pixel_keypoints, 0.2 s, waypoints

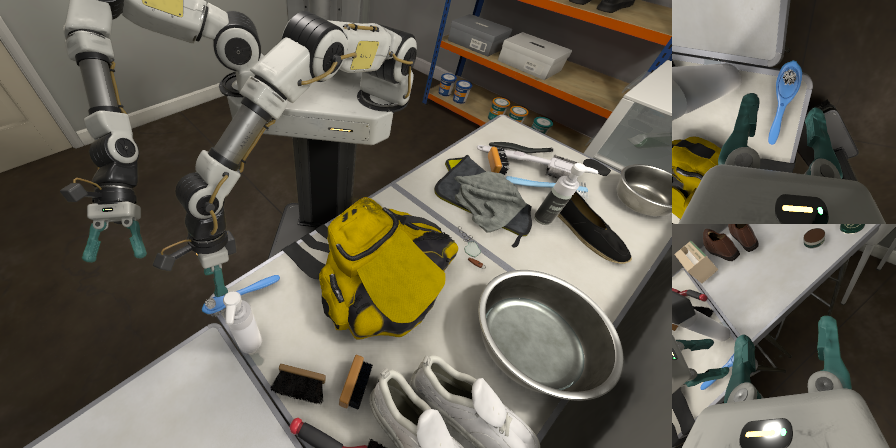R -403 54 633, 9 99 -14, -99 8 -9, 72. L -242 109 696, -7 81 58, -54 -52 66, 53. Camera 703, 2 -65 -76

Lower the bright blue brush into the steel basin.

R280447500308539501252547500 L371509500
